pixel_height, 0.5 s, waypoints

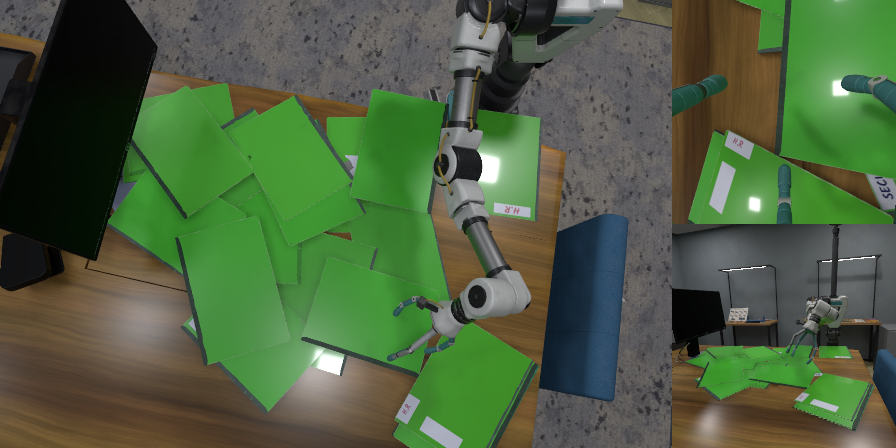R 181 1272 26, -49 83 -28, 59 55 59, 126, tips 0 -69 200, 60 35 199, -60 35 200. Base. Camera 1418, 1 97 25, 100 -1 0

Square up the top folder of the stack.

R405339148500500500501t500500500i500500501m500500500 B524495500
